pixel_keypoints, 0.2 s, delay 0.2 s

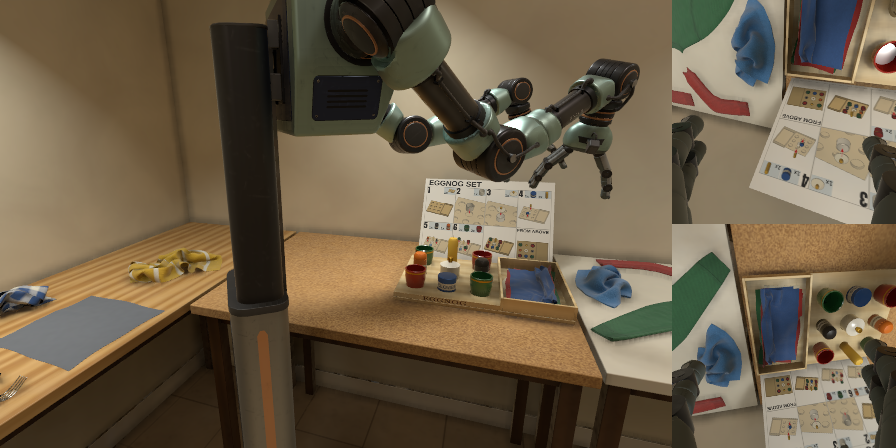R 532 -85 893, -5 86 51, -94 -21 27, 126, tips 0 -75 145, 12 74 147, -12 74 147. L 574 -156 1136, 39 86 32, -87 24 43, 126, tips 0 75 145, 12 -74 146, -12 -74 146. Base. Camera 510, -2 -96 -28

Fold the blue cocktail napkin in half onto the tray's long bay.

done
